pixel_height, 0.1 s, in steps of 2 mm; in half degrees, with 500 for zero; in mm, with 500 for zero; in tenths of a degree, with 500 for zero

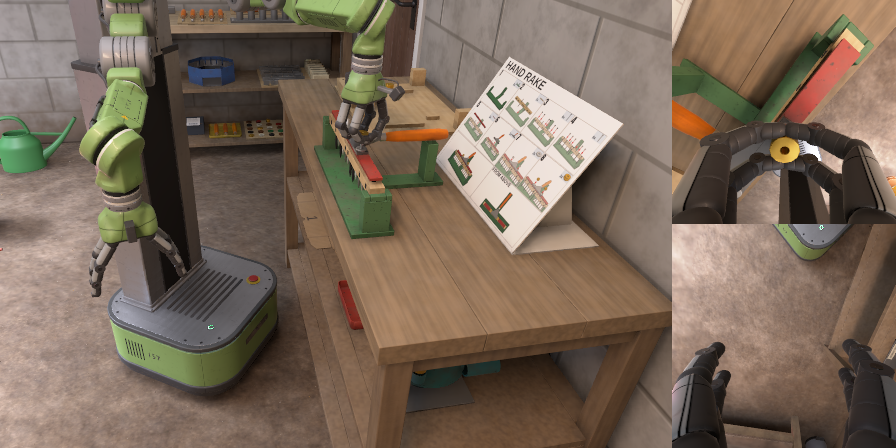R -335 613 773, 0 100 0, 90 0 43, 126, tips 18 -74 147, 18 74 147, -18 74 147, -18 -74 147. L 71 456 1047, 0 100 0, -68 0 -73, 0, tips 19 7 130, 18 -5 130, -18 -5 130, -18 5 130. Base. Camera 1399, 2 54 84, 100 -4 0

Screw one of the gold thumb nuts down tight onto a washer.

R137273393i500500500m500500500 L361141471500500500500t500495497i500509495m500509495r500490494 B500500500
